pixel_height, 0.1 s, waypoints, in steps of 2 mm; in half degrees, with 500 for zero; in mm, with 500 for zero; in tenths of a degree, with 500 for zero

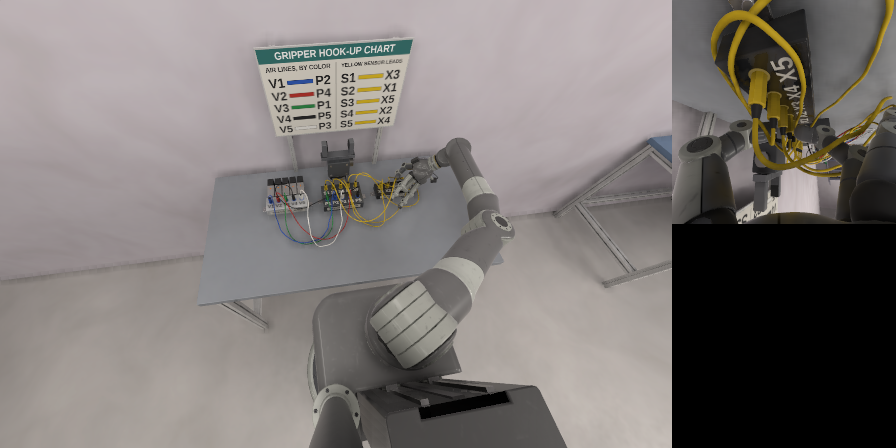R 270 851 735, -68 73 9, -18 -4 -98, 24, tips 0 -25 157, 30 125 157, 0 23 160, -30 121 160. Base. Camera 1762, 0 86 52, 100 0 0

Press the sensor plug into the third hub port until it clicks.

R395181457500500500501t500499500i500500500m500500500r500504497 B500500500
